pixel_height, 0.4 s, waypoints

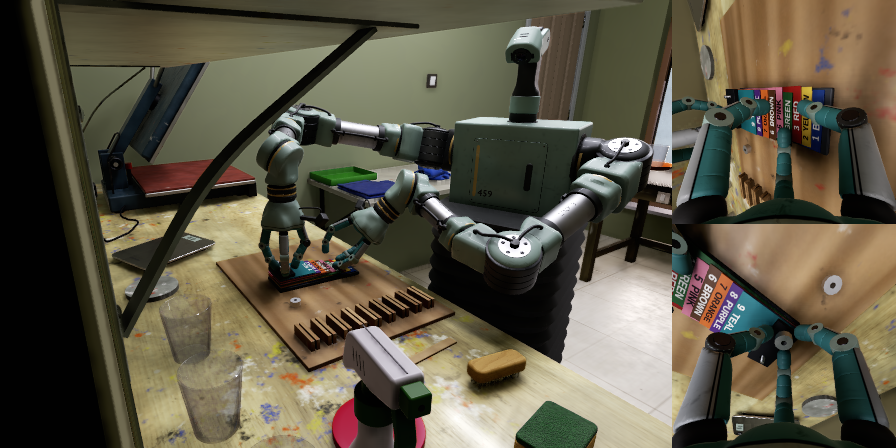R -113 380 845, 0 100 0, -80 0 -60, 29, tips 0 -22 146, 19 11 147, -19 11 147. L -5 399 935, -72 70 2, 46 45 76, 36, tips 0 26 146, 23 -13 146, -23 -13 147. Base. Camera 445, 0 32 95, 100 1 0

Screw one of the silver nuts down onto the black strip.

R284265065500499500491t500504500i496497500m505497500 L334260036500500499514t500511503i500500500m487503502 B500500500
